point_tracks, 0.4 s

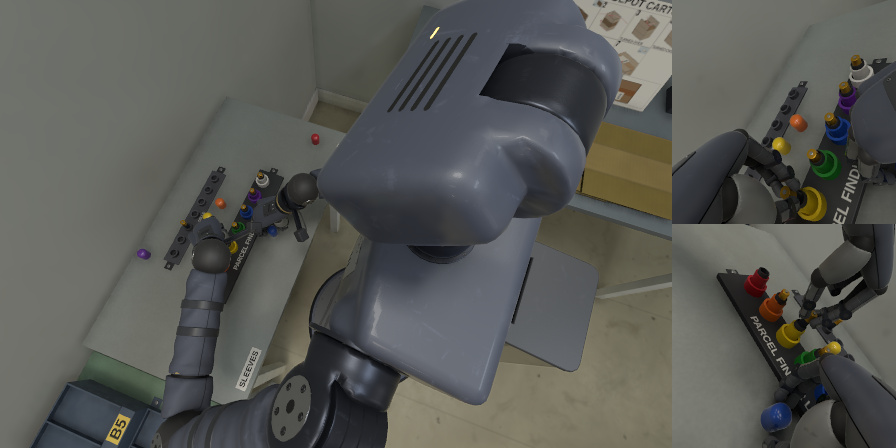R -176 15 944, 0 34 94, -99 15 -6, 36, tips 15 21 124, 23 72 125, 6 72 125, -10 40 66, -22 39 60. L -289 42 875, 0 34 94, 56 78 -28, 3, tips 15 -37 124, 24 -54 125, 5 -56 125, -10 -42 56, -22 -42 51. Base. Camera 1777, 0 -34 -94
0: (263.5, 212.8, 0.831)
1: (282.0, 227.0, 0.945)
2: (261.8, 230.0, 0.942)
3: (0.015, 0.021, 0.124)
4: (0.023, 0.072, 0.125)
5: (0.006, 0.072, 0.125)
6: (-0.010, 0.040, 0.066)
7: (-0.022, 0.039, 0.060)
10: (206.6, 223.7, 0.762)
11: (225.2, 242.8, 0.872)
12: (221.0, 235.8, 0.879)
13: (0.015, -0.037, 0.124)
14: (0.024, -0.054, 0.125)
15: (0.005, -0.056, 0.125)
16: (-0.010, -0.042, 0.056)
17: (-0.022, -0.042, 0.051)
base: (0.000, 0.000, 0.000)

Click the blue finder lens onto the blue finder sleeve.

0: (263.5, 212.9, 0.831)
1: (282.0, 227.1, 0.946)
2: (261.8, 230.0, 0.943)
5: (0.006, 0.073, 0.125)
7: (-0.021, 0.039, 0.060)
10: (208.3, 225.5, 0.771)
11: (226.1, 243.7, 0.881)
12: (222.5, 237.7, 0.887)
13: (0.016, -0.049, 0.120)
14: (0.022, -0.047, 0.123)
15: (0.006, -0.050, 0.122)
16: (-0.010, -0.041, 0.056)
17: (-0.021, -0.041, 0.051)
